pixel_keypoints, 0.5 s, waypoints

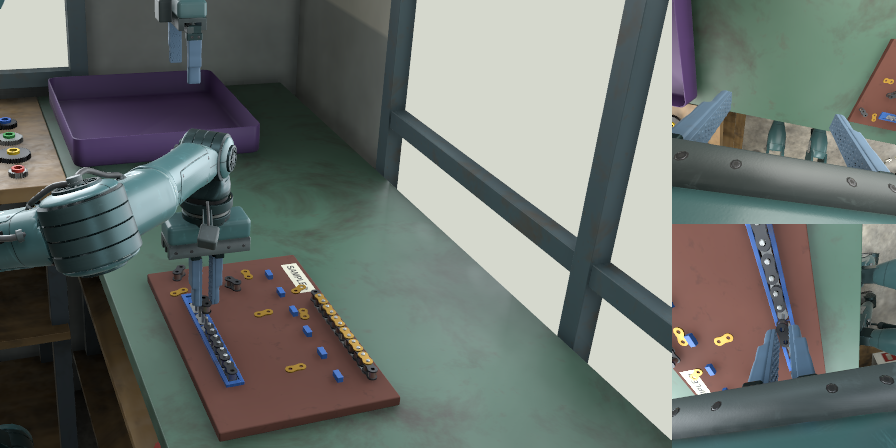R -181 98 1283, -7 90 44, -93 10 -37, 13. L -254 -266 1555, -7 90 44, 39 43 -82, 110. Base. Camera 727, 7 -90 -44

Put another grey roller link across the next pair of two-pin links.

R370492502376607500362610503 L348156500359280500339246500 B500500500
